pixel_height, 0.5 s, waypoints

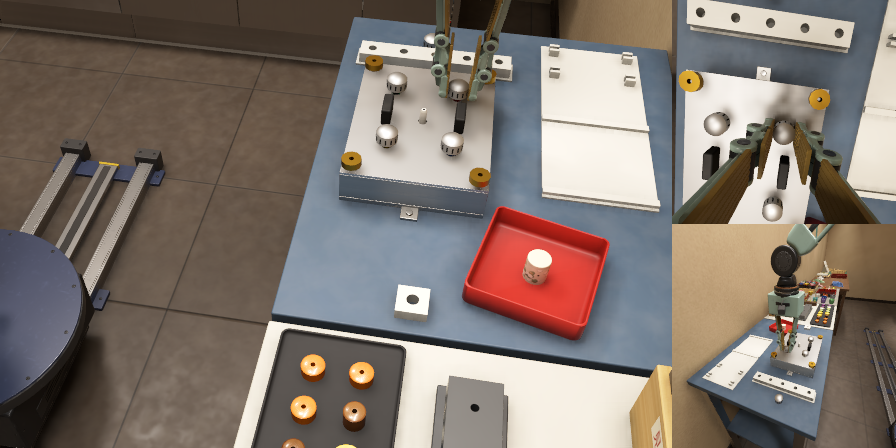R 187 696 912, 0 100 0, 99 0 -17, 29. Camera 782, 1 74 67, 100 -1 0

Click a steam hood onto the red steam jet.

R459079086500500499513
